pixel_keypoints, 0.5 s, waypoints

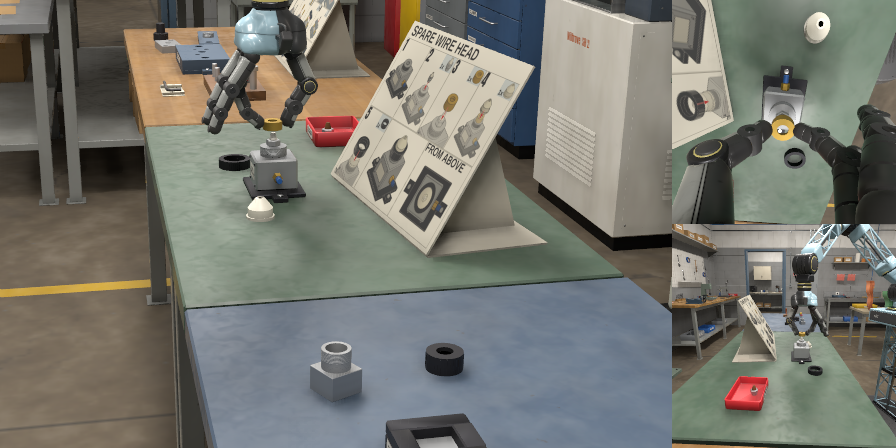R -106 -179 1839, -1 95 32, -96 8 -25, 26, tips 0 -27 175, 30 99 175, 0 22 177, -30 99 175. Camera 1436, 1 -95 -32

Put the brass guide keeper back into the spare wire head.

R435244503446352502427353504t500512496i500500500m500482494r500500500
